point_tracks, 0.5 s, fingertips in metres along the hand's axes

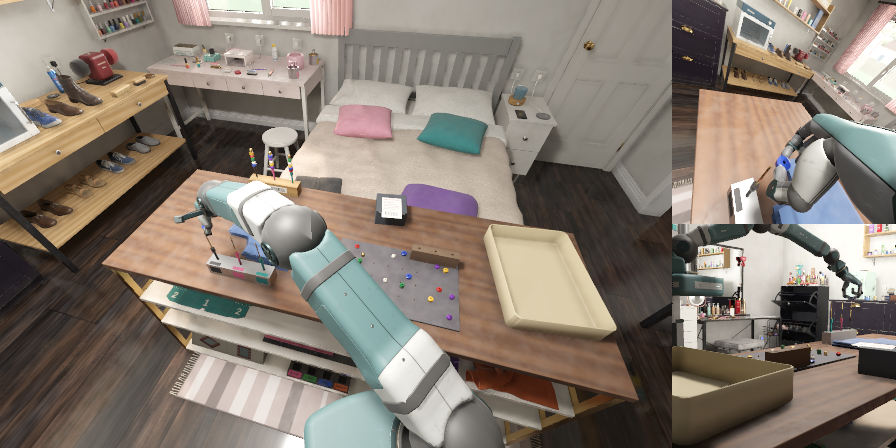R -397 14 901, -20 73 65, -46 -65 60, 7, tips 17 30 106, 18 59 108, 6 45 65. Base. Head -8 47. Camera 1677, 0 -70 -72
0: (201.2, 196.3, 0.823)
1: (206.0, 230.5, 0.893)
2: (204.2, 224.6, 0.909)
3 thumb: (0.017, 0.030, 0.106)
4 index: (0.018, 0.059, 0.108)
5 middle: (0.006, 0.045, 0.065)
base: (0.000, 0.000, 0.000)
head: (-0.141, 0.813)

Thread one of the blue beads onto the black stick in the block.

0: (194.5, 200.4, 0.817)
1: (203.7, 232.1, 0.896)
2: (200.9, 227.2, 0.908)
3 thumb: (0.017, 0.031, 0.105)
4 index: (0.019, 0.054, 0.106)
base: (0.000, 0.000, 0.001)
